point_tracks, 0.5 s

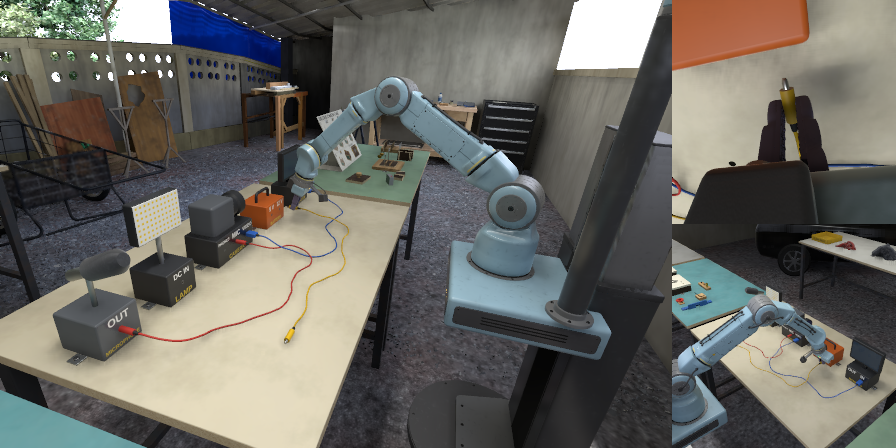R -144 -62 1255, -36 81 46, 29 -38 88, 10. Base. Camera 508, 5 -92 -40
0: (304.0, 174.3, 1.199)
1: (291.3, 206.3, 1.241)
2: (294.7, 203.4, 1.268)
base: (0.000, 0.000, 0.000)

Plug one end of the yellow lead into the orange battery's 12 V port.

0: (295.5, 176.2, 1.194)
1: (283.6, 207.8, 1.241)
2: (286.0, 205.8, 1.259)
